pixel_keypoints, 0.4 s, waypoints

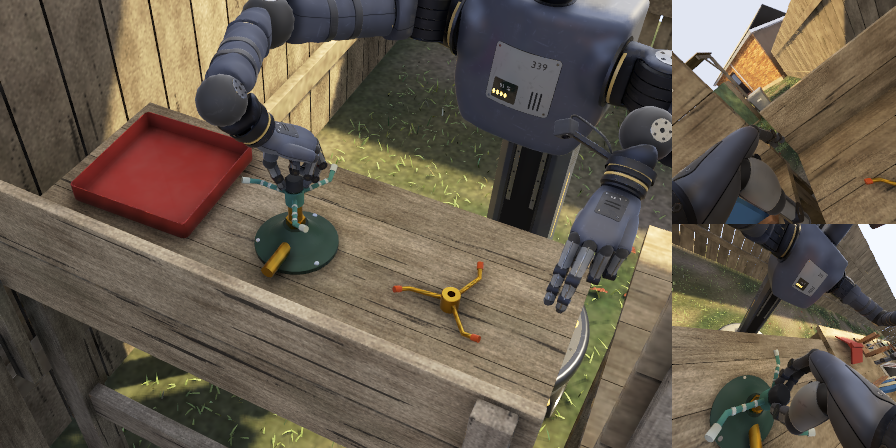R -69 -72 1239, 0 71 71, 93 -25 25, 22, tips 15 27 124, 24 64 125, 6 65 125, -10 42 56, -22 42 51. L 313 76 1023, -20 84 51, 48 -37 80, 96, tips 15 12 123, 23 -106 124, 6 -106 125, -10 -40 66, -21 -39 60. Camera 980, 1 -70 -71

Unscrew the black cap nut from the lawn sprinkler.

R455344500452438498463425502t504537483i497480493m500482492r500500500l501499501 L761468500738555500718609500t500500500i499500500m500500500r500500500l501500500
